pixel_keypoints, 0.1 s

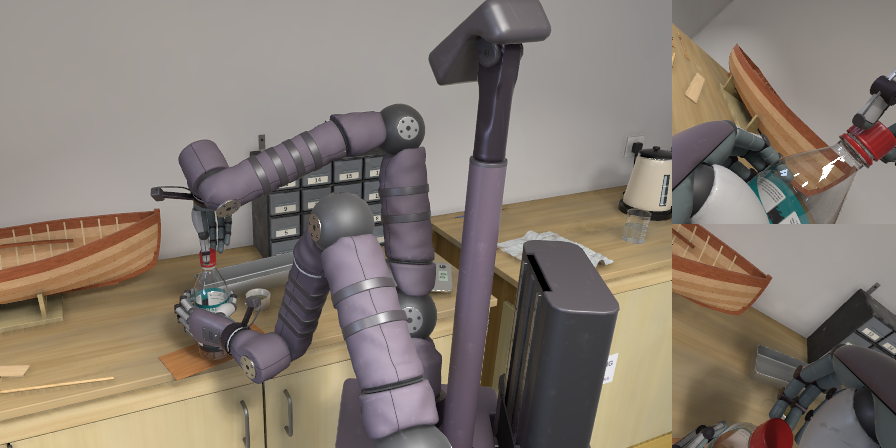R -269 59 1293, -1 92 39, -15 -39 91, 29, tips 16 19 140, 21 63 140, 4 62 140, -12 56 136, -27 58 121. L -269 154 1344, -12 -37 92, 99 1 13, 59, tips 16 -6 140, 22 -81 141, 4 -80 140, -12 -81 136, -28 -81 121. Camera 806, 1 -92 -39

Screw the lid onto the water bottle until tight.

R367462500371551496371533504t500492500i500507500m500508501r500511500l500512500 L372647500392604500362604501t500483499i500508499m500505499r501503500l500502500
